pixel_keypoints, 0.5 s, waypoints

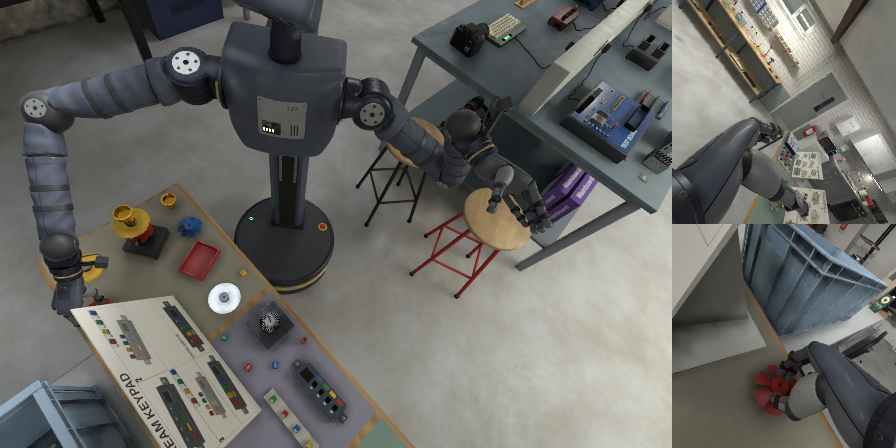R -662 239 902, 1 48 88, -14 87 -47, 22, tips 16 28 124, 24 65 125, 7 65 125, -10 40 59, -21 40 53. L 344 -15 611, -14 88 -45, -95 -25 -18, 96, tips 15 12 123, 21 -106 124, 4 -106 125, -13 -107 122, -28 -104 102. Base. Camera 1847, 14 -46 -87

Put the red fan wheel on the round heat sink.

R236568440271585443266600450t501511497i499495499m499495498r499502497l500501499 L674410500 B500500500
